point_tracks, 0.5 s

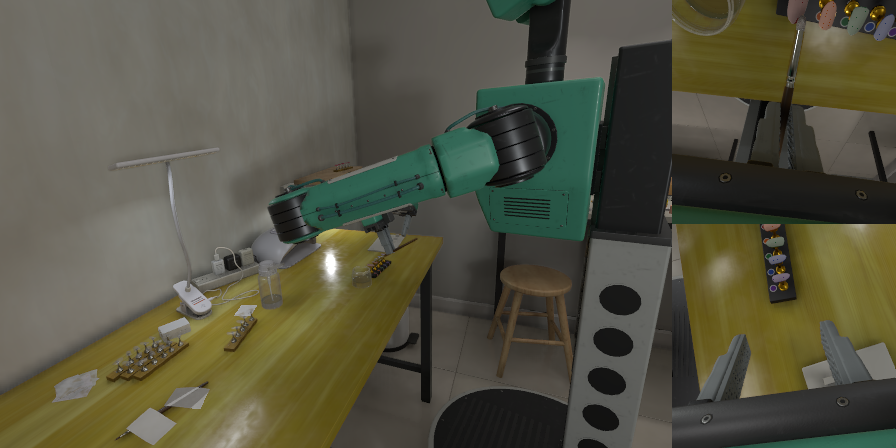R 199 26 1241, -28 91 -29, -85 -9 52, 60. L 159 74 1069, 38 92 7, 52 -27 81, 8. Base. Camera 1234, -7 -95 -29
0: (401.1, 199.3, 1.276)
1: (404.3, 231.9, 1.220)
2: (382.4, 229.5, 1.262)
10: (373.8, 210.4, 1.061)
11: (390.6, 246.5, 1.080)
12: (386.9, 249.6, 1.058)
base: (0.000, 0.000, 0.000)

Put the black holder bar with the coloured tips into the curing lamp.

0: (401.1, 199.3, 1.276)
1: (404.3, 231.9, 1.220)
2: (382.5, 229.5, 1.262)
10: (375.5, 213.2, 1.058)
11: (392.3, 249.4, 1.077)
12: (388.7, 252.5, 1.055)
